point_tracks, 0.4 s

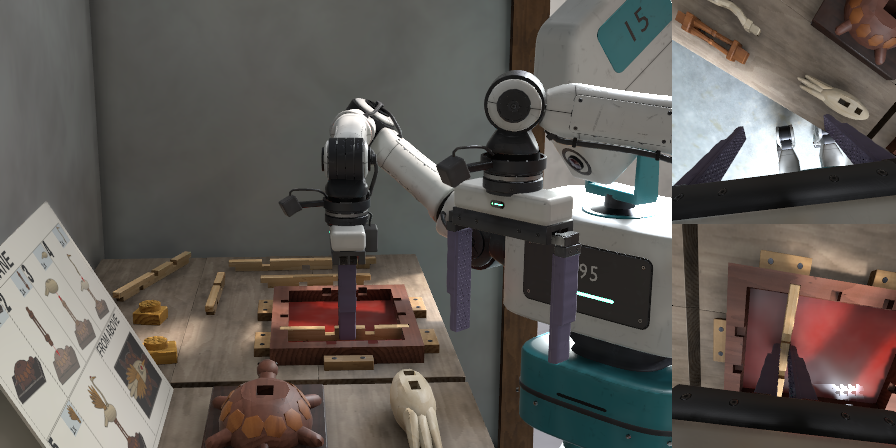R 17 157 1625, 1 97 24, -4 -24 97, 13. L 190 122 1202, 1 97 24, -67 -17 72, 128. Base. Camera 1342, -1 -97 -24
0: (345.7, 250.5, 1.596)
1: (346.6, 331.4, 1.609)
2: (345.6, 324.0, 1.641)
10: (510.0, 228.3, 1.173)
11: (456.1, 317.5, 1.255)
12: (561.2, 350.5, 1.148)
base: (0.000, 0.000, 0.000)

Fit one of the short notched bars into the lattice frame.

0: (345.7, 251.9, 1.596)
1: (346.8, 334.2, 1.603)
2: (345.4, 323.9, 1.647)
10: (509.7, 228.4, 1.173)
11: (455.9, 317.7, 1.255)
12: (561.0, 350.6, 1.148)
